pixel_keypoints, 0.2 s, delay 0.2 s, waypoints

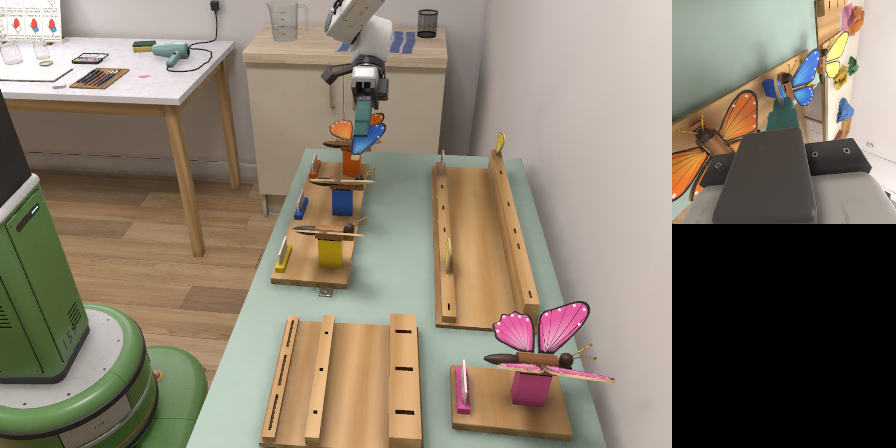R 52 -186 1129, -11 96 -24, -15 -26 -96, 2. Base. Camera 638, -2 -83 -56

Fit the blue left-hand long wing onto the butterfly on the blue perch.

R523303499519385494519380499 B500500500
